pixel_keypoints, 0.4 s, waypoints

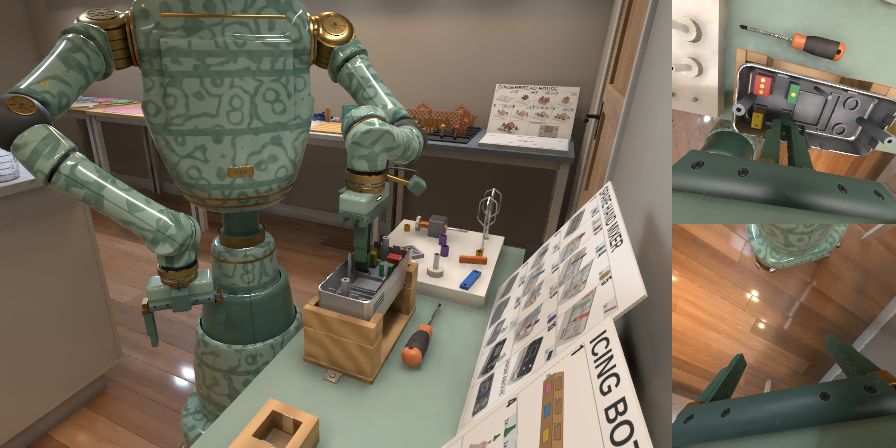R -282 209 822, 0 92 39, 96 -11 27, 110. L 48 51 765, -1 92 38, -45 34 -83, 11. Base. Camera 1283, 0 -92 -38

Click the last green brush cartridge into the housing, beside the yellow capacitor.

R344579500 L528454503523552509528545497 B500500500
